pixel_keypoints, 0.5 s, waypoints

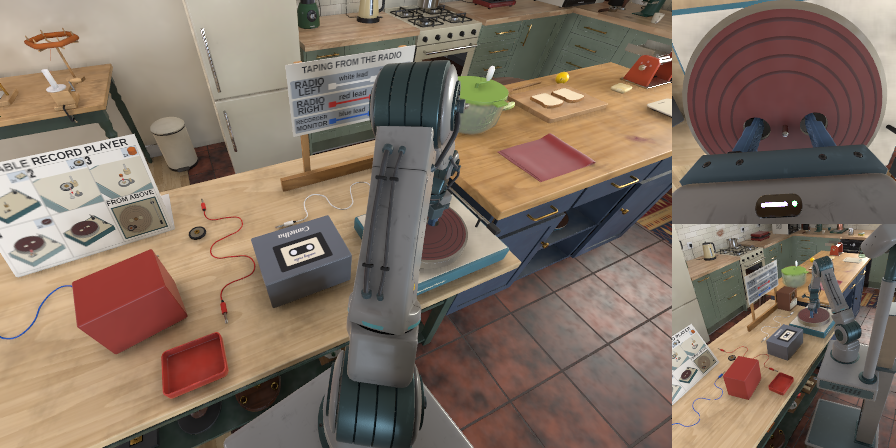R 239 10 869, 1 69 73, 92 -29 27, 60. Base. Camera 735, 0 -68 -73

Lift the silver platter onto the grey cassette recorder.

R592456499576508504590501495
